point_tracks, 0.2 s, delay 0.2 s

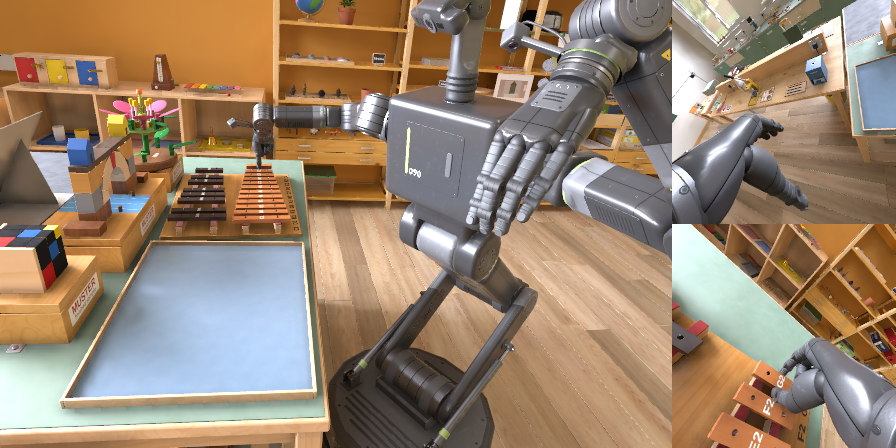R -283 -221 1592, -6 89 44, -18 -45 88, 10, tips 15 29 125, 15 64 126, 6 44 68, -10 41 60, -22 40 55. L 195 -22 489, -7 90 44, 76 -24 60, 96, tips 15 12 123, 21 -106 124, 4 -106 125, -13 -107 122, -28 -104 102. Base. Camera 586, 7 -90 -44
0: (257.5, 130.5, 1.539)
1: (258.1, 164.1, 1.579)
2: (257.9, 161.5, 1.605)
3: (0.015, 0.029, 0.125)
4: (0.015, 0.064, 0.126)
5: (0.006, 0.044, 0.068)
6: (-0.010, 0.041, 0.060)
7: (-0.022, 0.040, 0.055)
10: (536.3, 94.2, 0.436)
11: (532.5, 193.2, 0.524)
12: (478.8, 215.3, 0.454)
13: (0.015, 0.012, 0.123)
14: (0.021, -0.106, 0.124)
15: (0.004, -0.106, 0.125)
16: (-0.013, -0.107, 0.122)
17: (-0.028, -0.104, 0.102)
base: (0.000, 0.000, 0.000)

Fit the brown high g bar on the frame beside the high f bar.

0: (257.4, 132.6, 1.542)
1: (258.0, 166.0, 1.583)
2: (257.8, 163.4, 1.608)
7: (-0.021, 0.040, 0.055)
10: (536.4, 94.2, 0.436)
11: (532.6, 193.3, 0.524)
12: (478.9, 215.3, 0.454)
